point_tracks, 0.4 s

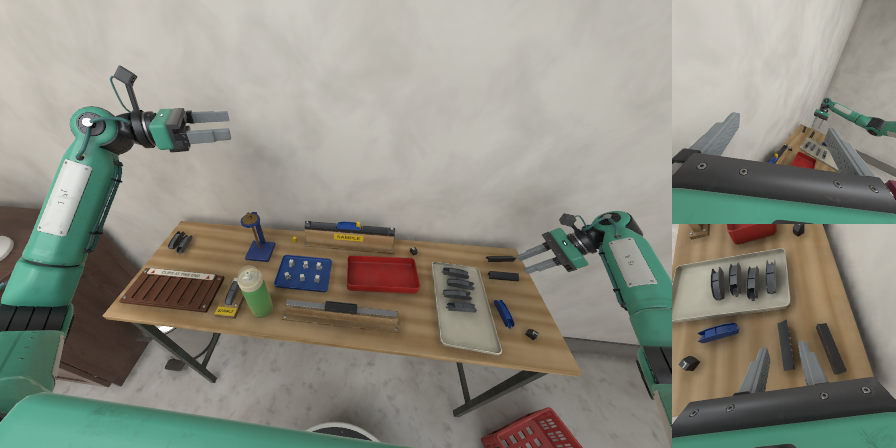R 570 118 737, -64 50 58, 12 -69 72, 38. L -240 -212 524, 94 -18 29, 34 61 -72, 110. Base. Camera 678, 0 -72 -70
0: (573.2, 244.2, 0.667)
1: (529.3, 270.2, 0.716)
2: (520.9, 254.7, 0.758)
10: (157.7, 127.7, 0.489)
11: (222.8, 134.3, 0.477)
12: (222.0, 114.9, 0.570)
base: (0.000, 0.000, 0.000)

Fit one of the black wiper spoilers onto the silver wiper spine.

0: (562.8, 248.1, 0.680)
1: (520.4, 273.4, 0.729)
2: (512.6, 258.0, 0.770)
10: (157.6, 127.8, 0.488)
11: (222.7, 134.4, 0.476)
12: (222.0, 114.9, 0.570)
